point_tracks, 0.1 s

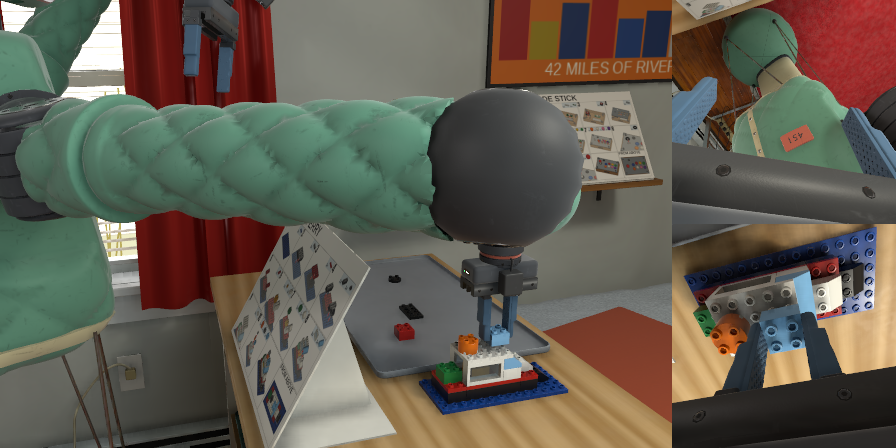R 259 173 977, 2 96 26, 97 -9 25, 30. L -204 -236 966, -7 100 2, -22 1 -98, 110. Base. Camera 1336, -2 -96 -27
0: (498.9, 259.2, 0.946)
1: (480.9, 331.4, 0.971)
2: (508.8, 327.4, 0.984)
10: (212.4, 0.7, 0.963)
11: (189.1, 65.9, 0.902)
12: (223.5, 84.9, 1.029)
base: (0.000, 0.000, 0.000)

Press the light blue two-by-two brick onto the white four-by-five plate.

0: (498.3, 262.2, 0.948)
1: (488.9, 332.9, 0.977)
2: (499.9, 331.3, 0.982)
